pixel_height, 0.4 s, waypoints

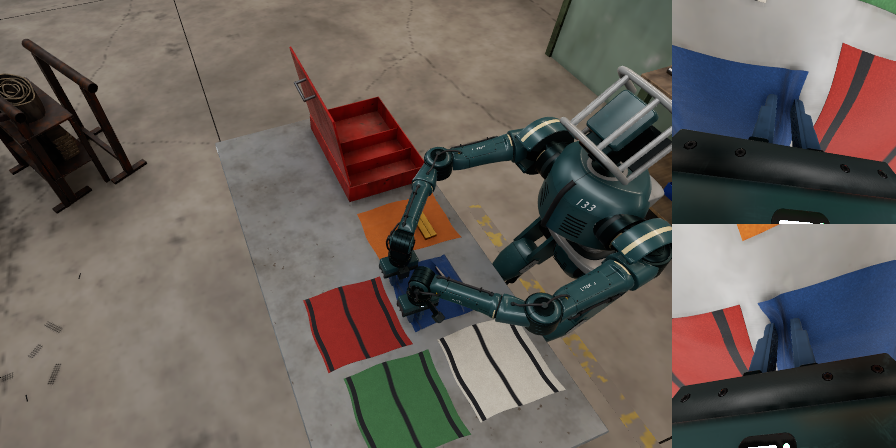R 157 1306 807, -1 100 1, 94 0 34, 17. L 202 1306 677, 0 100 0, -94 0 -33, 18. Base. Camera 1319, -2 78 62, 100 3 0

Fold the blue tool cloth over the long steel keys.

R396279010500500499492 L415316011500500500492 B500500500
